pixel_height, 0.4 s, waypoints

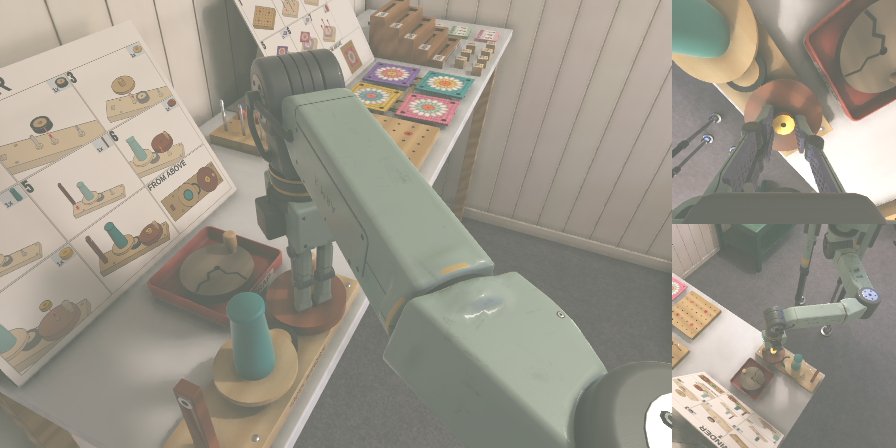R -33 425 394, 0 100 0, -47 0 88, 25. Camera 485, 1 64 77, 100 -1 0

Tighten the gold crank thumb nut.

R304282060500392500515
